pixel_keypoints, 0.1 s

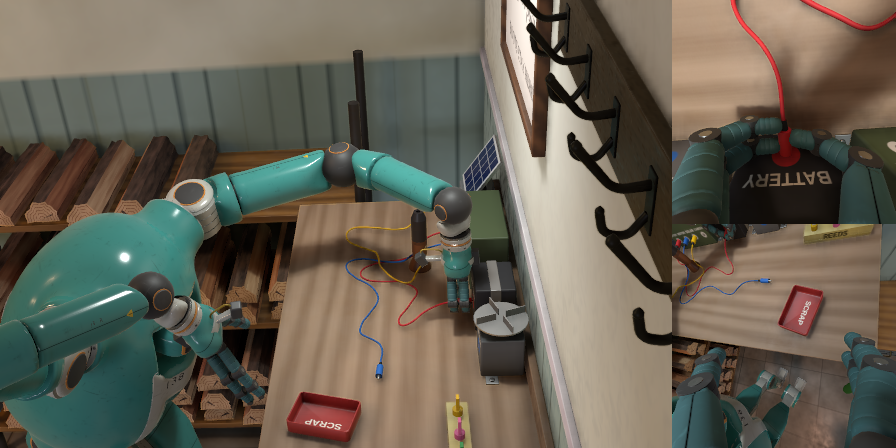R -149 224 1505, 56 50 66, 17 71 -68, 126, tips 0 -75 146, 12 74 147, -12 74 147. L 255 164 1815, 14 85 51, 18 -53 83, 6, tips 0 13 128, 12 -9 130, -12 -10 130. Base. Camera 1141, -8 -85 -52

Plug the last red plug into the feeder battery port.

R365652500408646500416752500 L624547500629615498628623501t500489493i500510495m500512493
